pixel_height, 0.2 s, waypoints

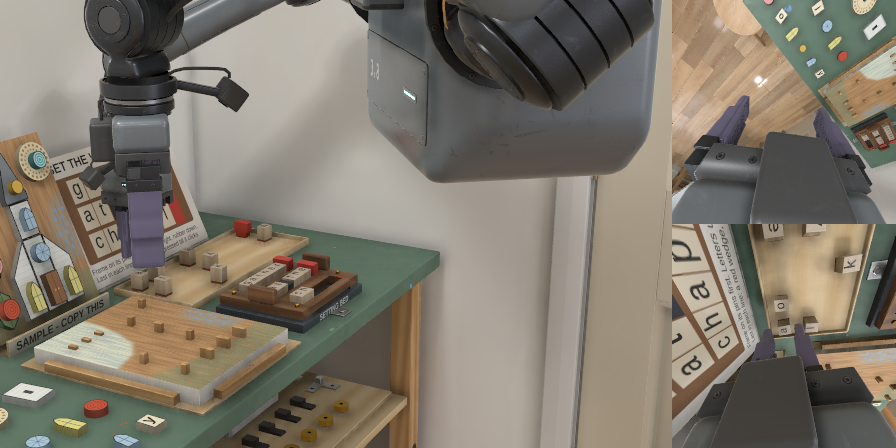R -293 521 1497, 0 100 -1, 92 -1 -39, 30. L -181 319 956, 0 100 0, -19 0 98, 94. Base. Camera 587, 0 31 95, 100 0 0

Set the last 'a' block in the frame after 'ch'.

R140254057501500500500 L146235268 B500500500
